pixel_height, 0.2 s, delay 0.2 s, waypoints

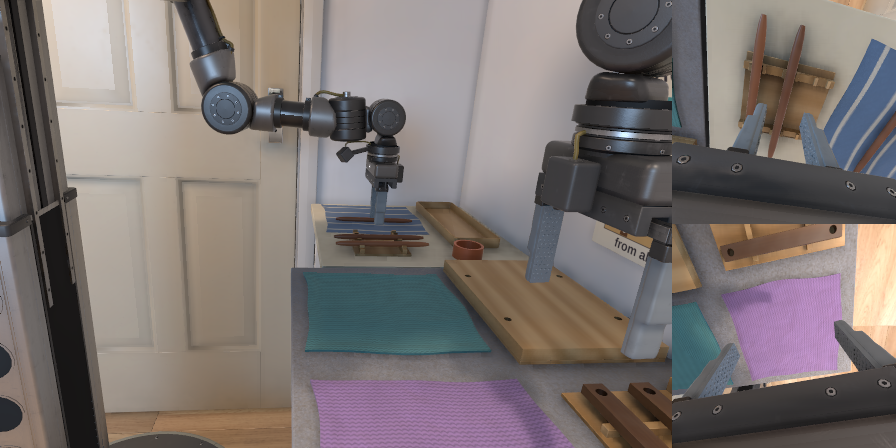R 209 155 319, 0 100 0, 15 0 -99, 110. L 102 264 905, -1 100 0, -10 0 100, 40. Base. Camera 335, 2 30 95, 100 -5 0

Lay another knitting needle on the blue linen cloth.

R582299180 L377216068 B500500500
